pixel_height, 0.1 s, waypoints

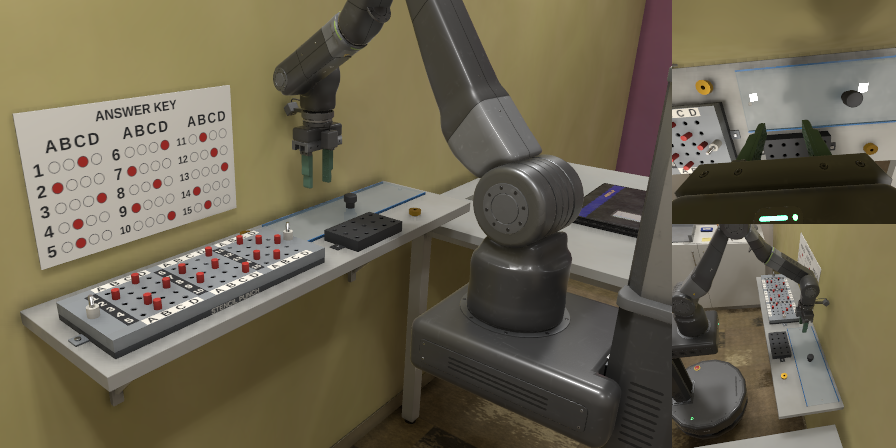R -37 388 1282, 0 100 -1, 65 1 76, 50. Base. Camera 498, 0 36 93, 100 -1 0

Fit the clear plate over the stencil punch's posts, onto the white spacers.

R337175099501500500500 B500501500
